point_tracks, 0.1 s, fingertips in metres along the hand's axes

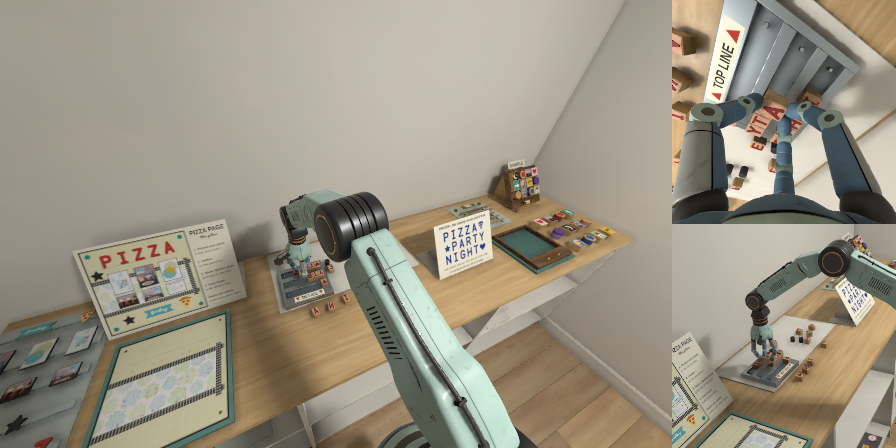R -131 171 849, 0 79 61, -36 -57 74, 20, tips 0 -34 146, 8 5 146, -8 5 146. Base. Camera 736, 0 -79 -62
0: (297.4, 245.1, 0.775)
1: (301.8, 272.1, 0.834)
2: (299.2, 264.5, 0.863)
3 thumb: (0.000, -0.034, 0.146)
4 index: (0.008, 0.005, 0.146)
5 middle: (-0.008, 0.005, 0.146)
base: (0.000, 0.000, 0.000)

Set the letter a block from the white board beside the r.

0: (297.8, 245.3, 0.777)
1: (301.6, 270.8, 0.841)
2: (300.0, 266.0, 0.860)
3 thumb: (0.000, -0.025, 0.144)
4 index: (0.006, 0.000, 0.144)
5 middle: (-0.006, 0.000, 0.144)
